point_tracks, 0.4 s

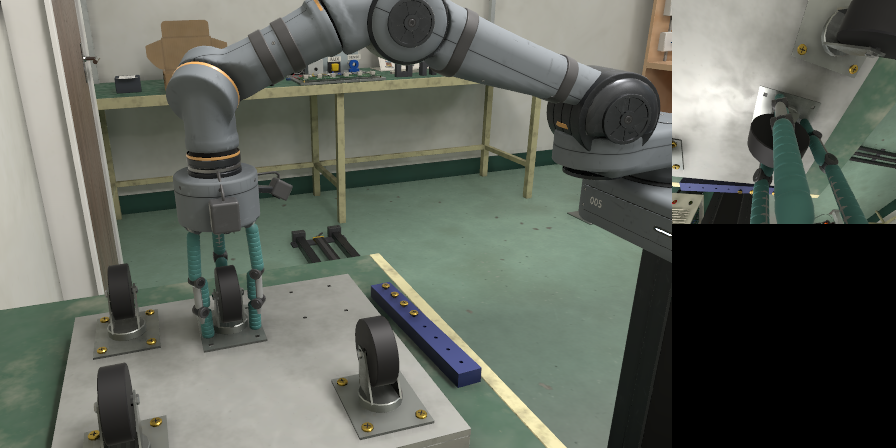R -141 122 778, 2 93 36, -98 -5 20, 55. Base. Camera 1215, -2 -93 -36
0: (220.1, 230.7, 0.735)
1: (255.2, 317.5, 0.770)
2: (202.1, 312.7, 0.785)
base: (0.000, 0.000, 0.000)

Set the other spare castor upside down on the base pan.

0: (220.0, 232.1, 0.735)
1: (248.3, 318.2, 0.772)
2: (209.0, 314.7, 0.784)
